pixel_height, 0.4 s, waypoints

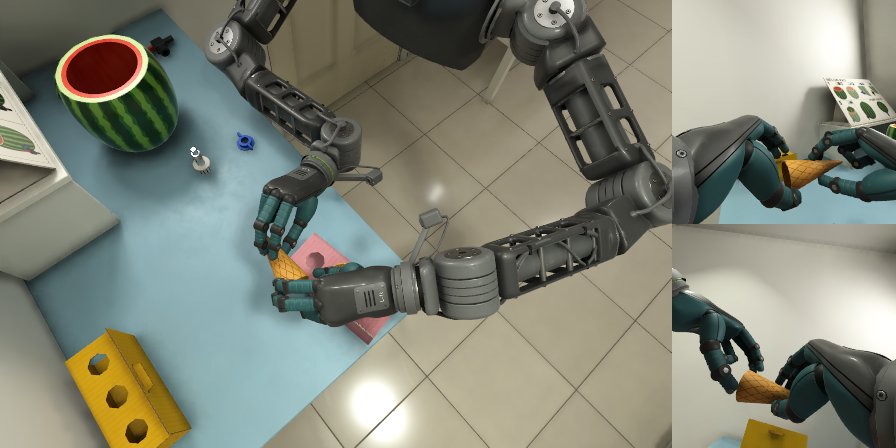R -86 548 196, -34 41 -85, -43 -87 -25, 20, tips 16 28 125, 24 64 126, 6 62 125, -11 43 55. L -46 534 144, -66 70 29, 73 50 46, 54, tips 15 -12 124, 24 -81 125, 6 -81 125, -10 -40 66. Base. Camera 745, 1 92 40, 100 -1 0

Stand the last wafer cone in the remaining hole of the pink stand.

R275248197500500500485t502510498i499493498m500498499r500500500 L291278197501500501501t500500500i500500500m500500500r500500500
